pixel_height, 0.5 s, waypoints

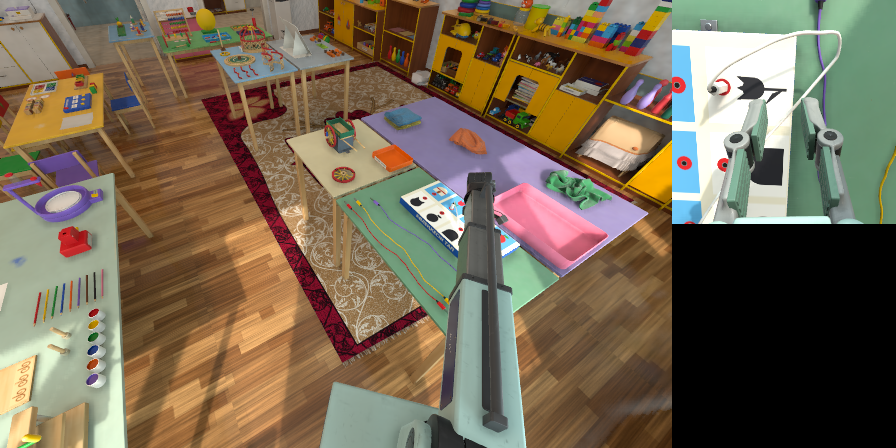R 522 798 629, 20 94 -29, -83 0 -57, 28. Base. Camera 944, 0 75 66, 100 0 0

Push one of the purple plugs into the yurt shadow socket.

R485266113464500475500 B500500500
